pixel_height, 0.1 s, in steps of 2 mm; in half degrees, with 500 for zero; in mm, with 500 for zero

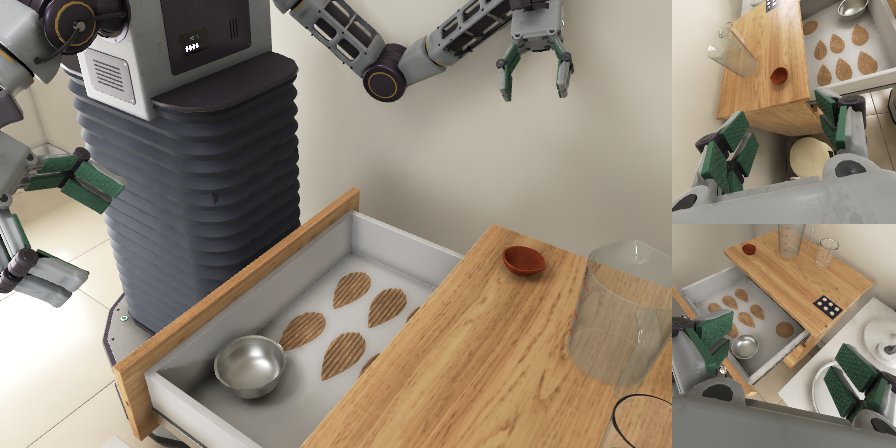R -225 333 437, 74 67 10, 0 14 -99, 112. L 343 371 932, -13 67 -73, -88 26 40, 80. Camera 1377, 1 58 81, 100 -1 0

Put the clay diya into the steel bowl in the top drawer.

R095240522 L530098497499484506500
